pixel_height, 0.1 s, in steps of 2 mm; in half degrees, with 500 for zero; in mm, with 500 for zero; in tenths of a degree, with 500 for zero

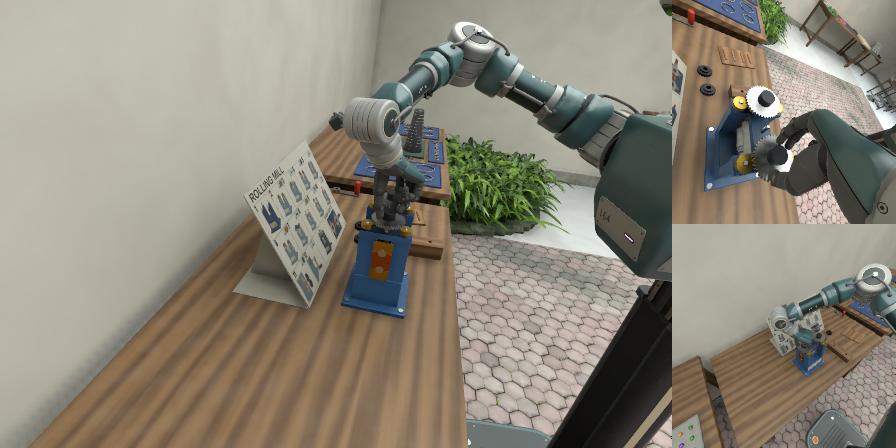R 137 343 685, -1 100 -1, 75 1 66, 36, tips 15 21 125, 24 72 126, 6 73 125, -10 40 66, -21 39 58. Base. Camera 1362, 4 49 87, 100 -8 0

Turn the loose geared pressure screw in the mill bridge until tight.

R388208509501442500499t499499500i500500500m500500500r500500500l500500501 B500500500
